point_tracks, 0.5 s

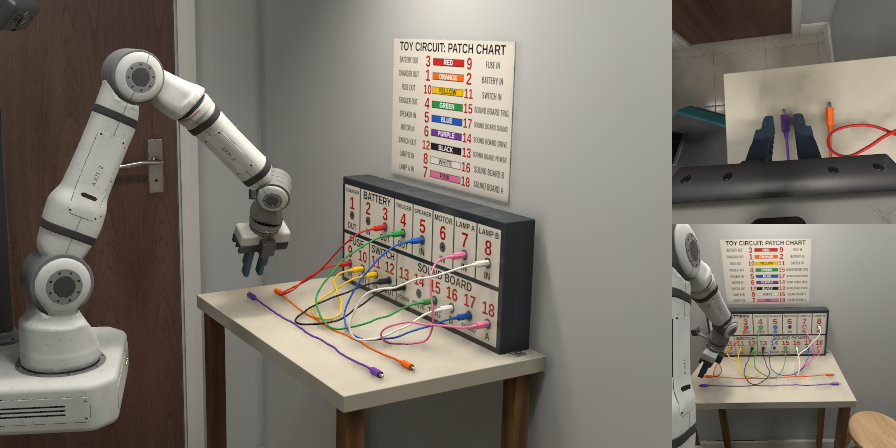R -182 99 2095, -24 76 61, 88 -8 46, 22. Base. Camera 592, 1 -98 -20
0: (262.7, 226.9, 2.023)
1: (243.0, 269.4, 2.086)
2: (260.6, 267.4, 2.105)
base: (0.000, 0.000, 0.000)

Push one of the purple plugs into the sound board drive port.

0: (262.4, 229.0, 2.024)
1: (242.7, 271.5, 2.087)
2: (260.2, 269.4, 2.106)
